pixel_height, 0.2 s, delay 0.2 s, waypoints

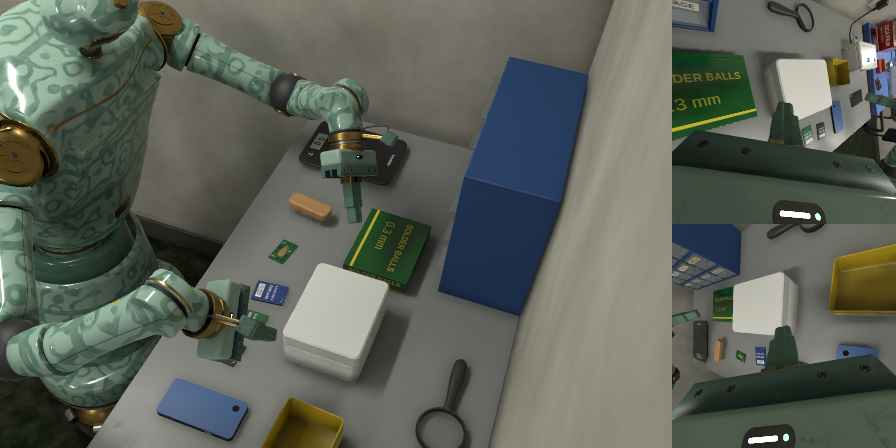R -68 908 657, 61 73 31, -7 44 -90, 0. L 74 913 928, 13 69 -71, -66 -48 -58, 0. Camera 1067, 3 71 70, 100 -4 0

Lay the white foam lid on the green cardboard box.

R298349128500497496500 L358235122503490505500
